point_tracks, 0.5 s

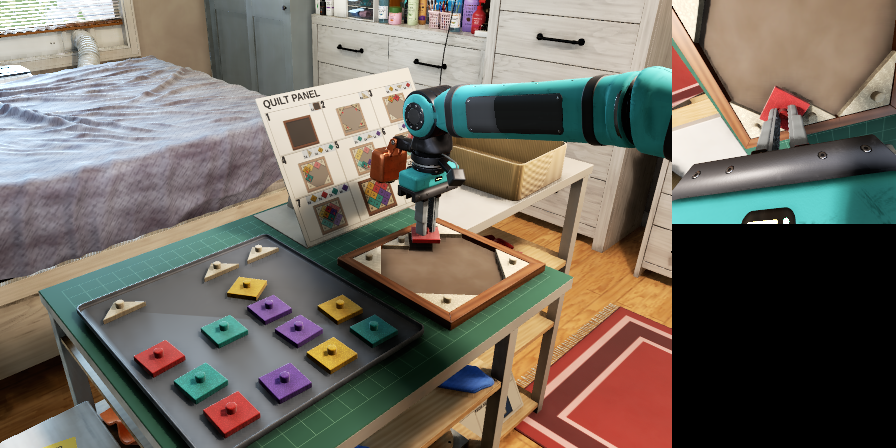R 171 5 1108, 1 89 45, -80 28 -53, 13. Camera 1411, -1 -89 -45
0: (428.5, 166.8, 1.054)
1: (430.8, 223.4, 1.117)
2: (418.5, 228.2, 1.099)

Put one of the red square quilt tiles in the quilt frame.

0: (426.9, 174.3, 1.063)
1: (428.8, 230.2, 1.125)
2: (417.6, 234.6, 1.109)
